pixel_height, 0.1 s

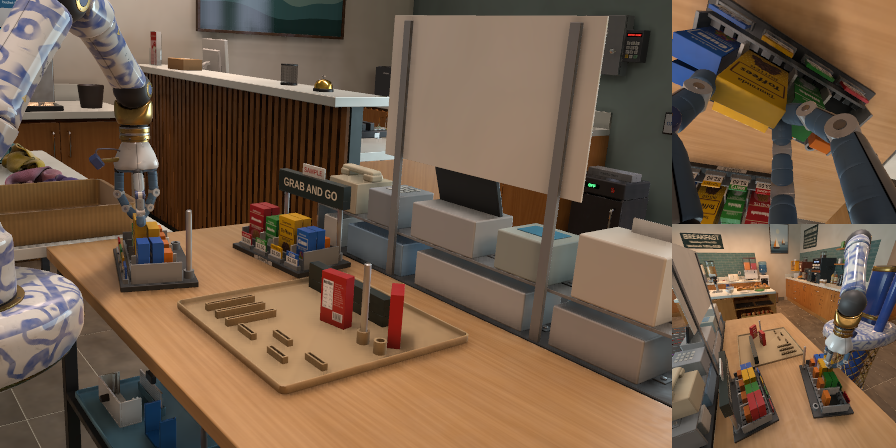R -391 364 1396, 3 100 -4, -34 5 94, 39, tips 0 -68 148, 7 2 146, -7 2 147. Base. Camera 491, 1 25 97, 100 -5 0

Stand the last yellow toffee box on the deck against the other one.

R138218115500500500485t500510502i494493496m505494496 B500500500
